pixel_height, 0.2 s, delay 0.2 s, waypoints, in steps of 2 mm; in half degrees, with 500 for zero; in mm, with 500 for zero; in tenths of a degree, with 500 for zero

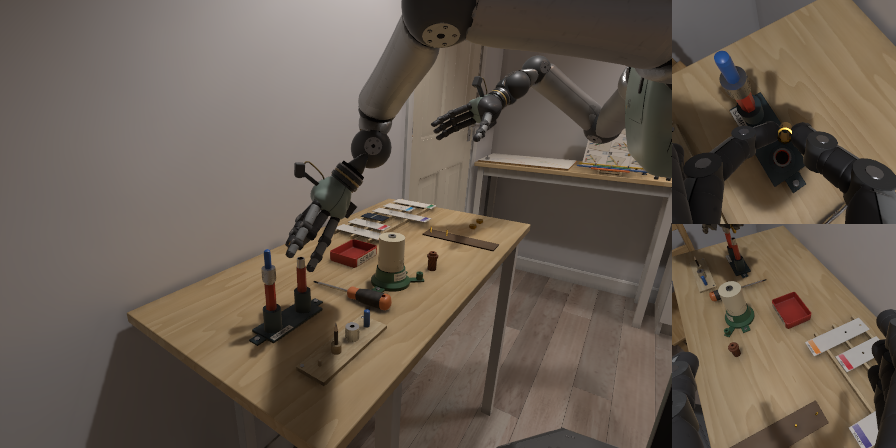R 331 122 1068, -77 51 -38, -46 -4 89, 126, tips 0 -75 145, 23 74 147, 0 74 147, -23 74 147. L -85 281 683, -64 74 -20, -27 3 96, 6, tips 0 14 145, 23 -85 143, 0 -10 146, -23 -85 143. Base. Camera 1238, 0 34 94, 100 1 0

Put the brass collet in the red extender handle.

R456132558 L298242477500500500494t500491496i500500500m500515493r500500500 B500500500
